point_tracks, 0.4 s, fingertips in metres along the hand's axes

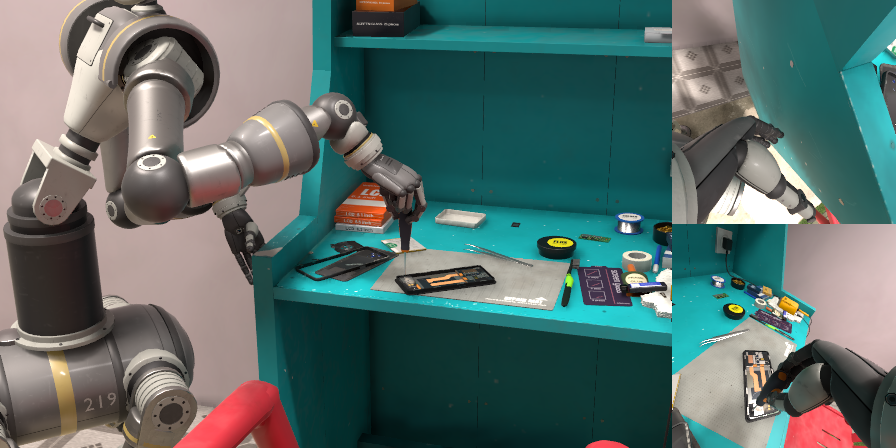R 110 -15 1628, 12 84 53, 92 10 -38, 14, tips 15 24 104, 21 53 106, 6 49 104, -8 37 47, -18 35 42. L -136 73 1828, 26 67 -69, -33 -61 -72, 81, tips 13 10 103, 18 -89 104, 3 -89 105, -11 -90 102, -24 -88 86. Camera 1407, -3 -94 -34
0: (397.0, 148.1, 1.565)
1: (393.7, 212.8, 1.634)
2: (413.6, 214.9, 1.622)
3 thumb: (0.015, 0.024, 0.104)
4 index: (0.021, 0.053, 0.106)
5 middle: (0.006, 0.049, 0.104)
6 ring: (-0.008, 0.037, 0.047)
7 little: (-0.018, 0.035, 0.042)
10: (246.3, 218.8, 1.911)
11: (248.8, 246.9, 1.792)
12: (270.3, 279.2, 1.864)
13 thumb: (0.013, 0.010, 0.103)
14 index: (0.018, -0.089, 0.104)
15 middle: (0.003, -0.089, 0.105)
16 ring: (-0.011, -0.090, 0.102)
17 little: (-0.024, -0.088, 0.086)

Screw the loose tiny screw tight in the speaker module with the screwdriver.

0: (410.8, 148.5, 1.564)
1: (400.1, 214.8, 1.627)
2: (412.0, 213.6, 1.631)
3 thumb: (0.017, 0.036, 0.101)
4 index: (0.019, 0.042, 0.103)
5 middle: (0.006, 0.048, 0.104)
6 ring: (-0.009, 0.037, 0.047)
10: (246.2, 219.1, 1.911)
11: (248.7, 247.2, 1.792)
12: (270.1, 279.6, 1.865)
